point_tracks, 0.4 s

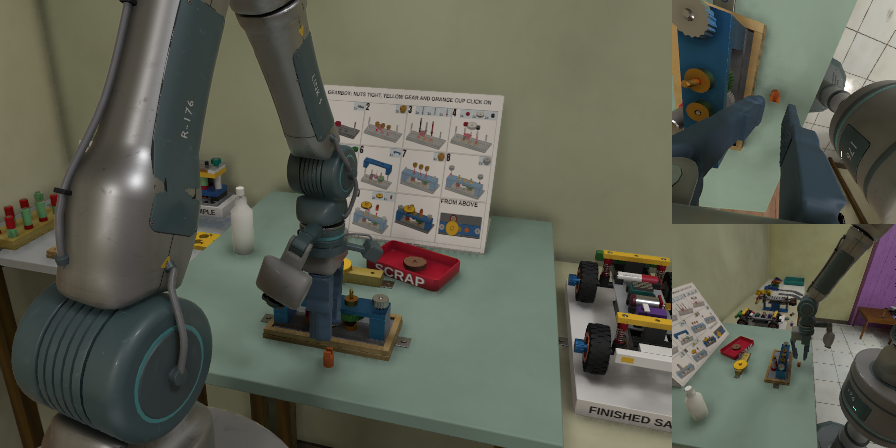R -21 159 898, -1 93 36, -29 34 -89, 25. Base. Camera 579, 0 -91 -40
0: (321.2, 255.7, 0.855)
1: (325.5, 321.8, 0.918)
2: (316.0, 336.7, 0.878)
base: (0.000, 0.000, 0.000)

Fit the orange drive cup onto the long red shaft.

0: (320.8, 270.1, 0.863)
1: (325.2, 334.5, 0.926)
2: (315.7, 350.0, 0.886)
